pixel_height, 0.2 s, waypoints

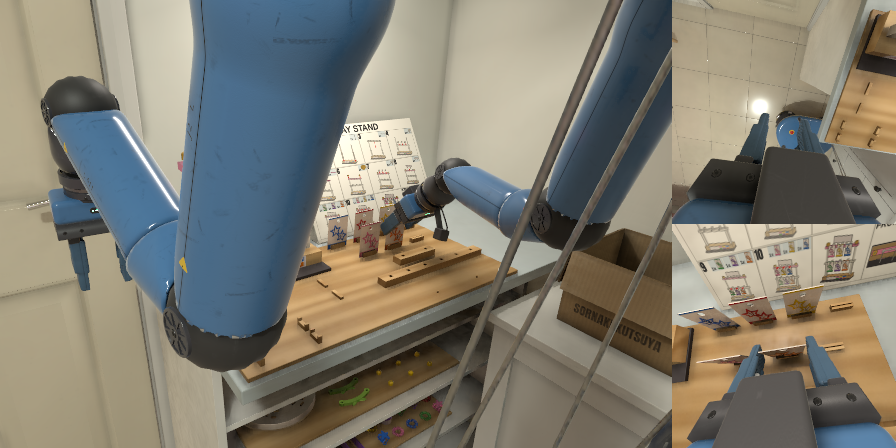R 156 411 1026, -40 72 58, 82 0 57, 61. L -308 304 558, -8 99 8, 82 2 57, 42. Base. Camera 483, 1 37 93, 100 -2 0

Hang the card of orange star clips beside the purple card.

R396225067500500500460 L104273179 B500500500
